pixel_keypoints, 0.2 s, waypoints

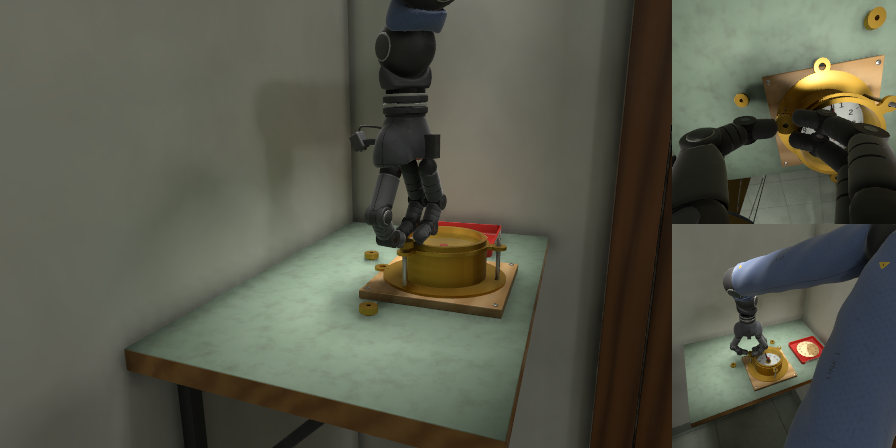R 97 27 713, 3 97 23, 62 -20 76, 14, tips 0 -19 158, 15 18 160, -15 17 160. Base. Camera 279, -3 -97 -23

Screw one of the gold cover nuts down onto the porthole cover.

R566401501561528514572525489t500507497i500494497m500495497 B500500500
